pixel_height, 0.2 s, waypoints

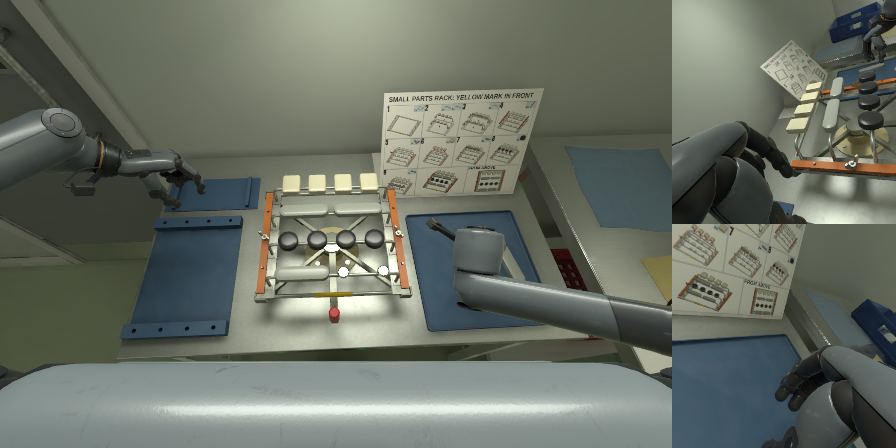R 309 639 285, 0 100 0, 80 0 60, 40, tips 17 19 124, 26 75 125, 6 75 125, -13 40 67. L -322 522 376, 23 97 -12, -76 11 -64, 24, tips 17 -18 124, 26 -74 125, 6 -44 75, -13 -40 66. Base. Head 0 60. Camera 753, 0 87 50, 100 0 0

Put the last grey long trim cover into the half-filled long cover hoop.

R485255089500517500501t500500500i500500500m500500500r500500500 L186193231t500501500i500500500m500500500r500499500 B500500500 E500500
